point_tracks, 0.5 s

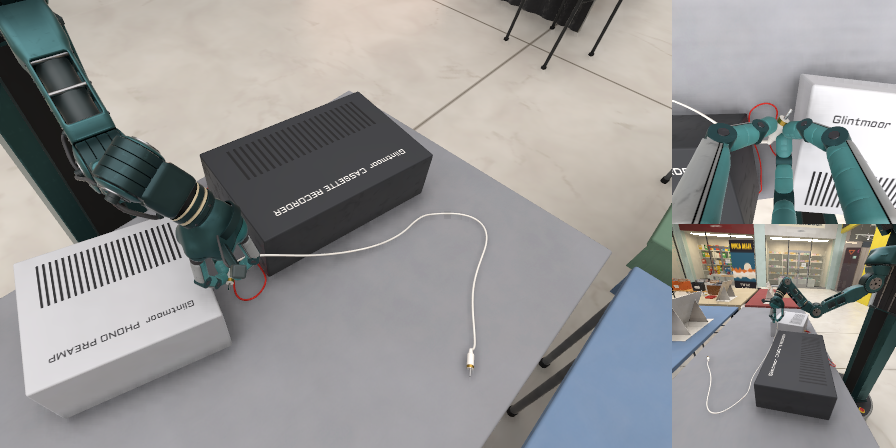R -179 80 700, -2 64 77, -100 4 -6, 5, tips 0 -17 152, 6 4 149, -7 4 149. Base. Camera 1563, 6 -61 -79
0: (209.0, 225.2, 0.608)
1: (232.1, 272.0, 0.701)
2: (216.5, 272.7, 0.700)
3: (0.000, -0.017, 0.152)
4: (0.006, 0.004, 0.149)
5: (-0.007, 0.004, 0.149)
base: (0.000, 0.000, 0.000)

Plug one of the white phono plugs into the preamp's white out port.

0: (209.3, 225.5, 0.608)
1: (240.7, 271.9, 0.702)
2: (208.4, 273.3, 0.699)
3: (0.000, 0.017, 0.129)
4: (-0.024, -0.013, 0.119)
5: (0.024, -0.013, 0.119)
base: (-0.149, 0.000, -0.001)
